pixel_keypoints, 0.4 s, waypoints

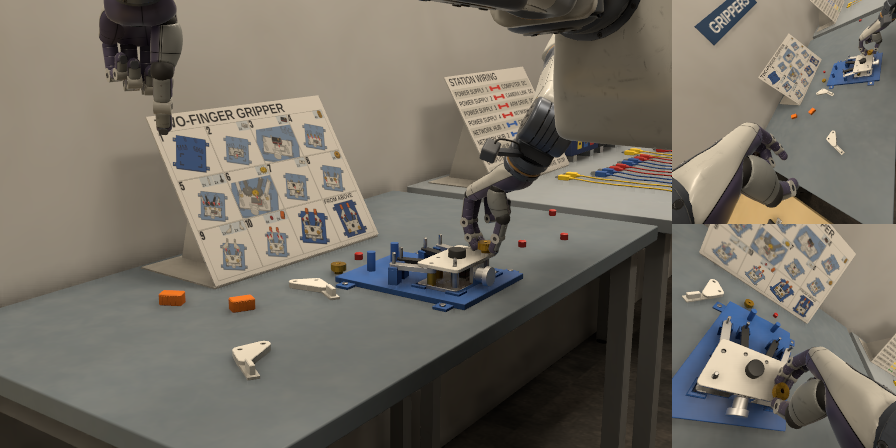R 240 31 1409, 2 97 24, -59 -18 79, 17, tips 16 31 124, 25 62 125, 6 62 125, -10 40 61, -21 39 55. L -173 -108 888, 2 97 24, 20 23 -95, 17, tips 15 -25 124, 15 -70 126, 7 -44 74, -10 -40 66, -22 -39 59. Base. Camera 1233, -2 -97 -24

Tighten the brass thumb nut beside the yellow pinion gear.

R650417500652530503645525497t502525491i497489497m499489496r500501496l500501497 L320156500328343498328336502t500500500i500500500m500500500r500500500l501500499
